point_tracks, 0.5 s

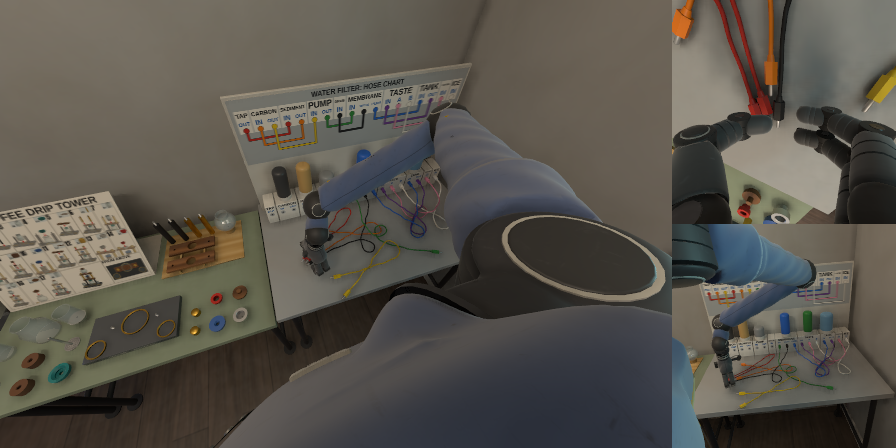R -98 157 978, -14 48 86, 59 74 -32, 26, tips 0 -25 158, 15 24 160, -15 24 160. Base. Head -34 52. Camera 902, 0 -62 -79
0: (313.4, 249.3, 0.875)
1: (308.7, 256.0, 0.986)
2: (314.9, 264.7, 0.971)
3: (0.000, -0.025, 0.158)
4: (0.015, 0.024, 0.160)
5: (-0.015, 0.024, 0.160)
base: (0.000, 0.000, 0.000)
head: (-0.601, 0.901)

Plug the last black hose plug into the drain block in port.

0: (313.9, 249.0, 0.880)
1: (309.2, 255.6, 0.991)
2: (315.3, 264.3, 0.976)
4: (0.015, 0.023, 0.160)
